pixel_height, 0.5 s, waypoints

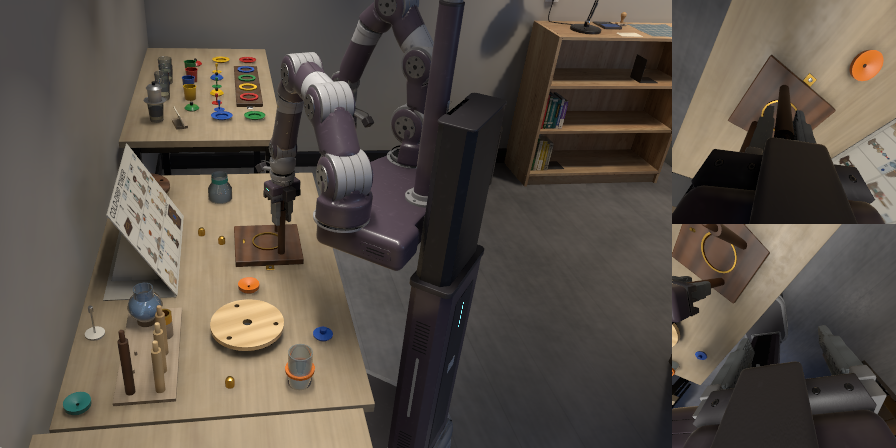R 59 812 1714, 0 100 0, 46 0 89, 94. L -102 964 1593, 0 100 0, -80 0 -60, 29. Base. Camera 1103, 3 52 85, 100 -6 0

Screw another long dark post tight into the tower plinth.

R339154292 L281217140500394500500 B500500500
